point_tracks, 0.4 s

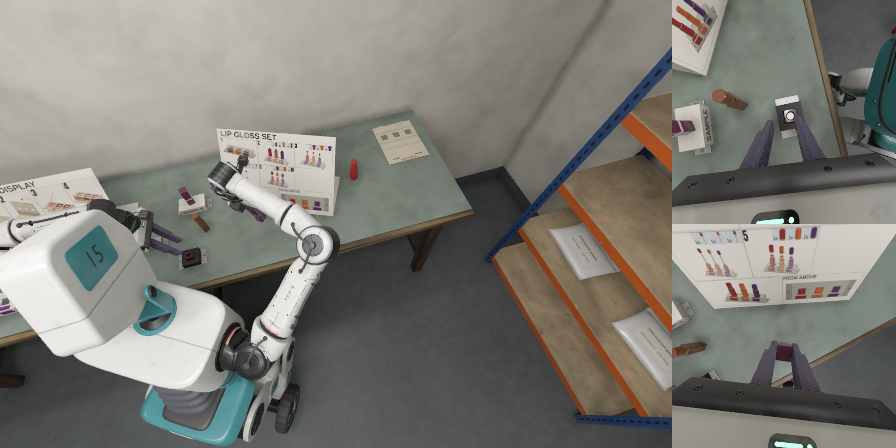R -252 -36 1039, 11 32 94, 94 28 -21, 25. L -543 76 1082, 38 41 83, 21 83 -51, 39. Base. Camera 1836, -4 -50 -86
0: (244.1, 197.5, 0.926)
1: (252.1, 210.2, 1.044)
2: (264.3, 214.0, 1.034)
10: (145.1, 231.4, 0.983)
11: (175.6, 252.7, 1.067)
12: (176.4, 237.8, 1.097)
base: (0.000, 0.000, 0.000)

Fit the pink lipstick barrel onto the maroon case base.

0: (244.0, 197.5, 0.926)
1: (255.4, 211.2, 1.041)
2: (260.8, 212.9, 1.037)
10: (132.4, 222.6, 0.976)
11: (161.8, 244.8, 1.065)
12: (159.1, 231.4, 1.094)
